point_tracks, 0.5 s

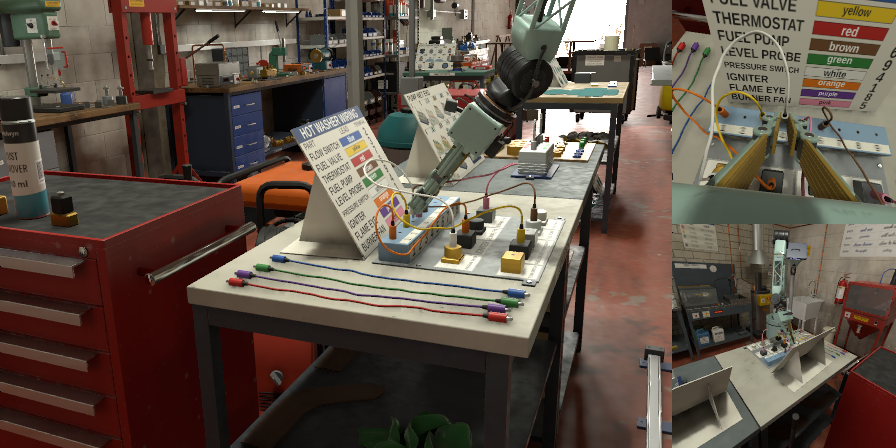R 184 -51 1444, -53 72 46, 41 -26 88, 13. Base. Camera 1315, -3 -96 -28
0: (454.3, 156.8, 1.390)
1: (418.2, 201.0, 1.430)
2: (422.8, 197.5, 1.459)
base: (0.000, 0.000, 0.000)

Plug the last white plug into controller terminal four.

0: (454.0, 163.9, 1.393)
1: (419.0, 207.2, 1.439)
2: (421.8, 205.0, 1.457)
